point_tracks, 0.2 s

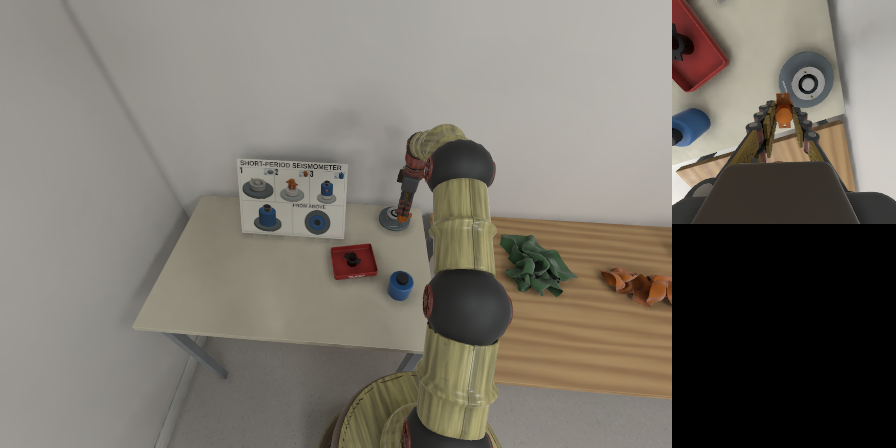R 259 -59 1101, 0 66 76, 38 -70 61, 27. Base. Camera 943, 0 -64 -76
0: (409.6, 183.3, 1.011)
1: (402.0, 211.5, 1.087)
2: (404.8, 203.3, 1.115)
base: (0.000, 0.000, 0.000)

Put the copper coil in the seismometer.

0: (405.6, 176.7, 1.038)
1: (399.2, 204.1, 1.117)
2: (400.4, 196.6, 1.143)
